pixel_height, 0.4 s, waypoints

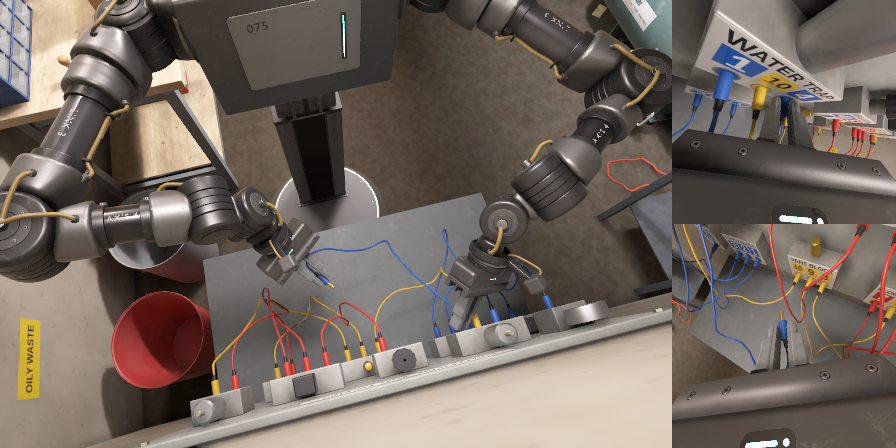R -63 754 158, 55 76 -34, -61 8 -79, 10. L 196 739 70, -26 64 -72, -81 -55 -20, 11. Base. Camera 1078, -4 94 33, 100 4 0

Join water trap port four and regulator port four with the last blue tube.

R320279321501500500490 L463323344497498500490 B500500500
